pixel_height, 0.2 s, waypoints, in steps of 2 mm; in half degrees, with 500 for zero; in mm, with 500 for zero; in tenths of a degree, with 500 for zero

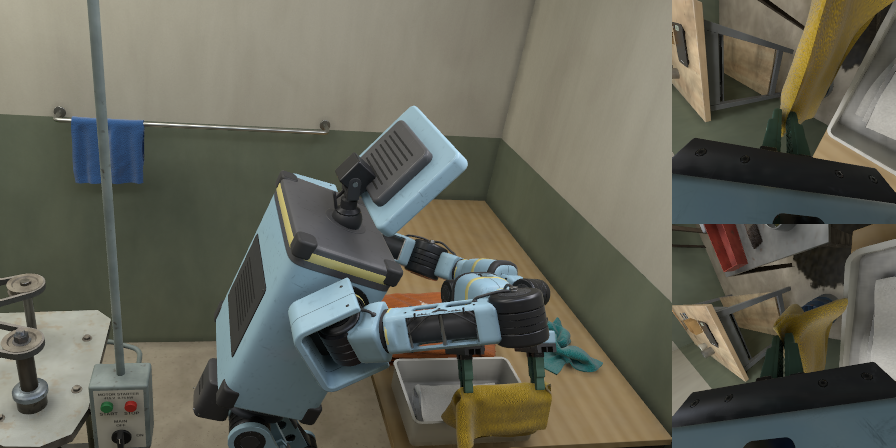R 398 953 1056, 12 78 -61, -16 62 77, 5. L 567 950 1082, 11 78 -61, -13 62 77, 8. Base. Camera 1981, 5 47 88, 99 -11 0

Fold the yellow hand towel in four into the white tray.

R464400496493500499495 L534397499493500499496 B500500500
